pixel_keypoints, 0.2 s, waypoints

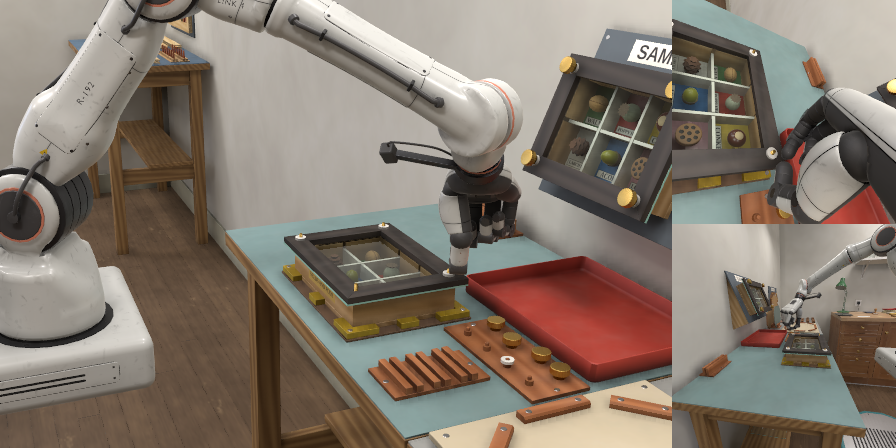R 181 66 1229, 0 94 34, 20 -33 92, 0, tips 25 54 151, 26 82 153, 9 61 99, -14 57 89, -31 56 80. Base. Camera 555, 1 -94 -33

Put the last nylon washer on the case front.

R640462466634587464638576470t499492504i499506504m500500504r500500504l500500503 B500500500
